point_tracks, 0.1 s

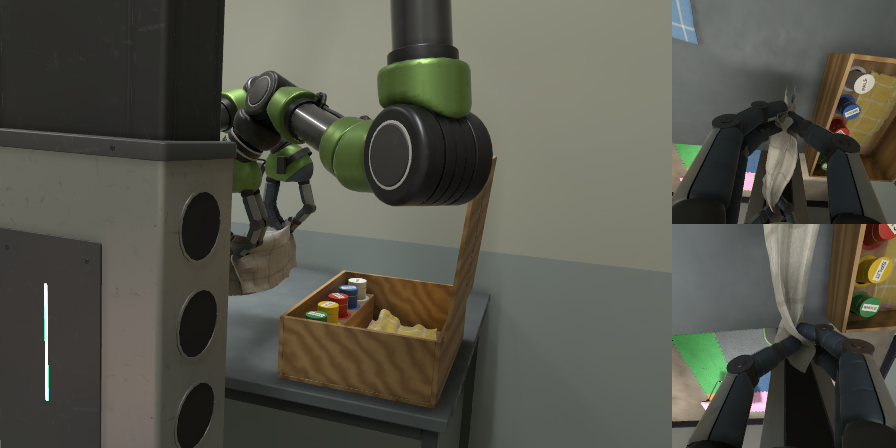R -165 34 960, -6 98 18, 95 11 -30, 0, tips 0 10 139, 12 21 145, -12 21 145. L -92 5 1136, -5 98 18, 95 11 -30, 0, tips 0 7 141, 12 -6 144, -12 -5 145. Base. Camera 1200, 5 -98 -18
0: (232.4, 168.5, 0.938)
1: (224.7, 243.9, 0.963)
2: (236.1, 245.4, 0.957)
3: (0.000, 0.010, 0.139)
4: (0.012, 0.021, 0.145)
5: (-0.012, 0.021, 0.145)
10: (288.4, 161.3, 1.115)
11: (290.7, 226.3, 1.133)
12: (280.8, 225.2, 1.139)
13: (0.000, 0.007, 0.141)
14: (0.012, -0.006, 0.144)
15: (-0.012, -0.005, 0.145)
base: (0.000, 0.000, 0.000)

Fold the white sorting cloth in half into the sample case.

0: (229.9, 168.4, 0.939)
1: (222.5, 243.6, 0.964)
2: (233.8, 245.1, 0.958)
3: (0.000, 0.020, 0.132)
4: (0.012, 0.005, 0.140)
5: (-0.012, 0.007, 0.140)
10: (286.0, 161.2, 1.116)
11: (288.7, 226.1, 1.134)
12: (278.8, 225.0, 1.140)
13: (0.000, -0.007, 0.134)
14: (0.012, 0.006, 0.138)
15: (-0.012, 0.011, 0.137)
base: (0.000, 0.001, 0.000)
